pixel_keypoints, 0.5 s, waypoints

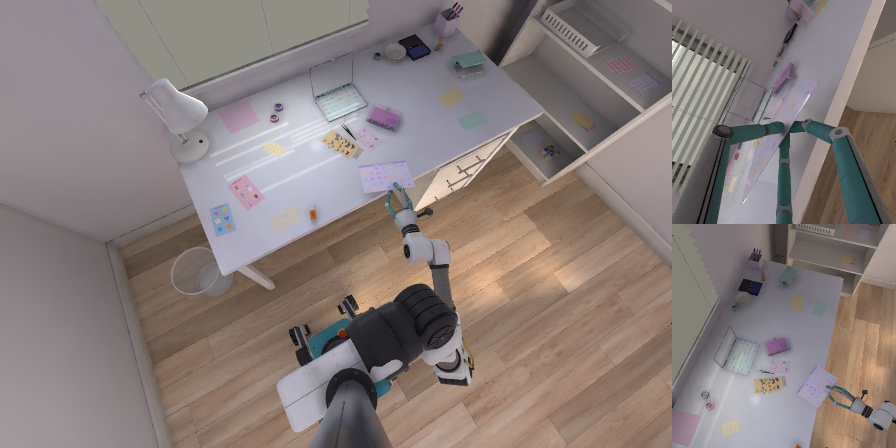R 229 -148 1081, -13 -81 57, 4 57 82, 0, tips 0 -5 199, 4 3 199, -4 3 199. Base. Head -29 69. Camera 1031, 0 -36 -93

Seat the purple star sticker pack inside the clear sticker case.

R566478498558437491556447506t500516494i481489490m519489490 B535472500
